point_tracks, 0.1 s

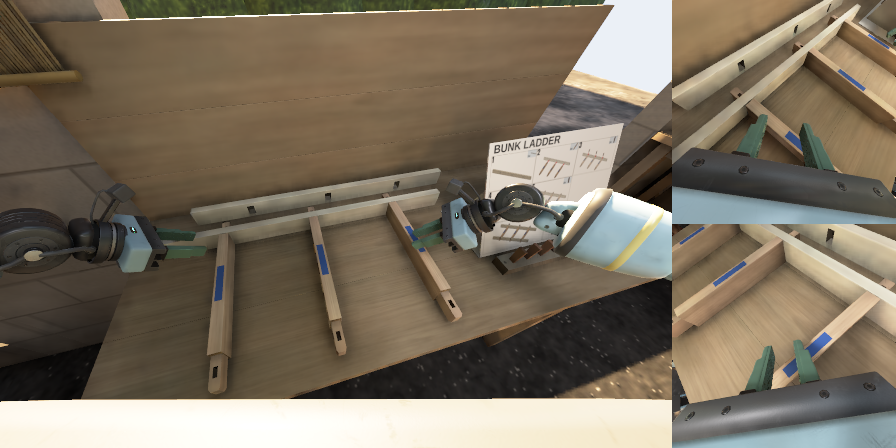R 203 36 553, -65 36 67, 28 -71 65, 28. L -305 41 479, 50 10 86, 71 52 -47, 46. Base. Head 0 48. Camera 529, 0 -67 -74
0: (468.3, 219.4, 0.472)
1: (416.9, 244.9, 0.537)
2: (417.7, 230.4, 0.568)
10: (117.4, 240.7, 0.376)
11: (199.0, 251.3, 0.463)
12: (186.4, 233.9, 0.494)
base: (0.000, 0.000, 0.000)
head: (-0.002, 0.839)

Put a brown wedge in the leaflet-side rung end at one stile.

0: (490.4, 224.6, 0.455)
1: (433.3, 245.8, 0.528)
2: (436.1, 231.8, 0.558)
10: (117.4, 240.8, 0.376)
11: (198.9, 251.3, 0.464)
12: (186.3, 234.0, 0.495)
head: (-0.003, 0.839)
